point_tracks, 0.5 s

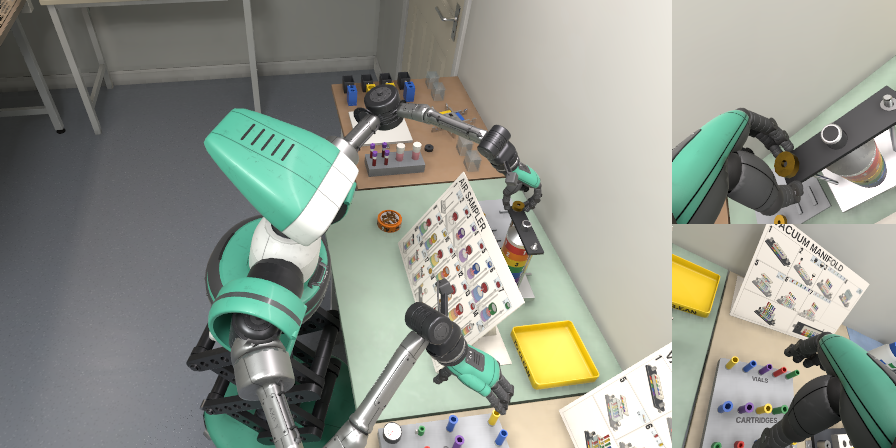R 251 305 1014, -2 69 72, 97 19 -16, 96, tips 15 -12 123, 21 106 124, 4 106 125, -13 107 122, -28 104 102. L 468 -48 1395, -3 69 72, -100 3 -7, 34, tips 15 -22 124, 24 -72 125, 7 -72 125, -10 -39 62, -21 -39 57. Base. Camera 1188, 2 -69 -72
0: (482.8, 352.4, 0.928)
1: (438.1, 378.2, 1.024)
2: (500.4, 393.1, 1.005)
3: (0.015, -0.012, 0.123)
4: (0.021, 0.106, 0.124)
5: (0.004, 0.106, 0.125)
6: (-0.013, 0.107, 0.122)
7: (-0.028, 0.104, 0.102)
10: (529.5, 168.7, 1.309)
11: (505.9, 204.6, 1.393)
12: (526.5, 204.0, 1.397)
13: (0.015, -0.022, 0.124)
14: (0.024, -0.072, 0.125)
15: (0.007, -0.072, 0.125)
16: (-0.010, -0.039, 0.062)
17: (-0.021, -0.039, 0.057)
base: (0.000, 0.000, 0.000)

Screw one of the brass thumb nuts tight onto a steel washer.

0: (483.0, 352.9, 0.927)
1: (438.3, 378.6, 1.023)
2: (500.6, 393.5, 1.005)
10: (530.7, 168.8, 1.308)
11: (515.0, 210.8, 1.378)
12: (520.2, 197.6, 1.412)
15: (0.007, -0.071, 0.125)
16: (-0.010, -0.040, 0.066)
17: (-0.022, -0.039, 0.059)
